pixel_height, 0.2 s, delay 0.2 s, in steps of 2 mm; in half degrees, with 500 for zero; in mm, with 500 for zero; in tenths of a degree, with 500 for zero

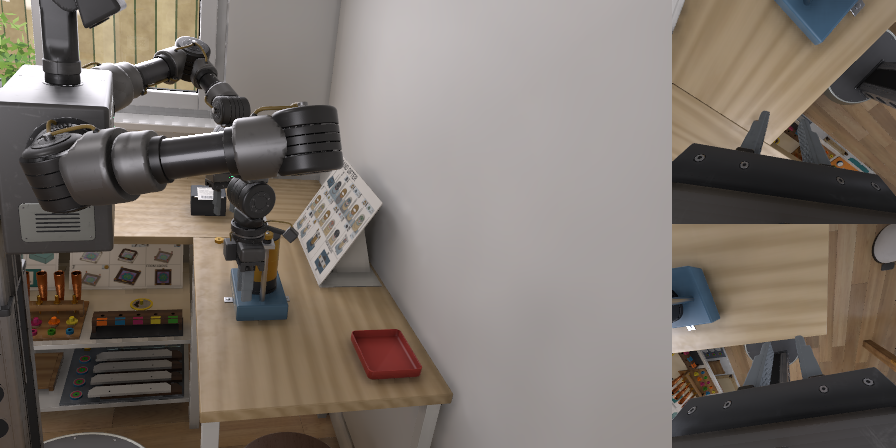R -114 595 1001, 0 100 0, 33 0 -94, 32. L -243 628 1495, -1 100 -1, -75 -1 -66, 40. Base. Camera 1556, 5 39 92, 99 -13 0

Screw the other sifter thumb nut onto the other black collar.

R243289481500500500500 L219218430500442500500 B500500500
